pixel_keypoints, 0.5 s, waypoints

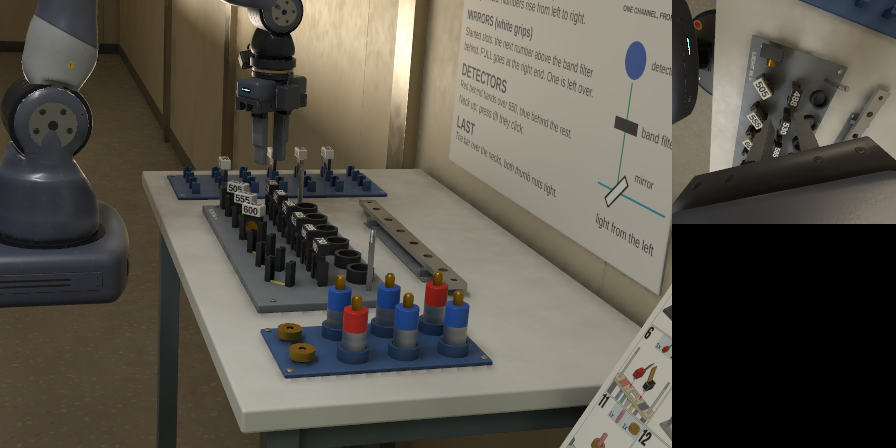R -103 -109 1641, -5 96 29, 65 -18 74, 31. Base. Camera 505, 6 -95 -29

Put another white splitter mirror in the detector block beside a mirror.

R458257608442361611467359601 B500500500
